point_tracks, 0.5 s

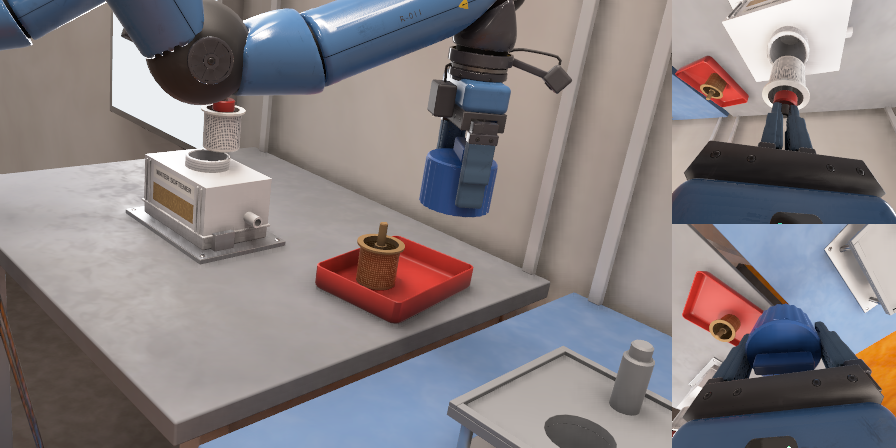R 140 -47 854, -12 93 35, 14 37 -92, 83. L -174 -210 1138, 34 81 47, -32 -38 87, 10. Base. Camera 461, 12 -93 -35
0: (475.4, 78.6, 0.812)
1: (444.2, 169.1, 0.901)
2: (470.1, 197.3, 0.807)
10: (187.8, 12.2, 1.081)
11: (219.8, 84.0, 1.152)
12: (223.4, 88.3, 1.125)
base: (0.000, 0.000, 0.000)

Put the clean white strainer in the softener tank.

0: (475.4, 78.4, 0.812)
1: (445.7, 170.5, 0.895)
2: (468.4, 195.1, 0.813)
10: (177.0, 11.8, 1.072)
11: (210.4, 85.1, 1.137)
12: (212.6, 87.9, 1.120)
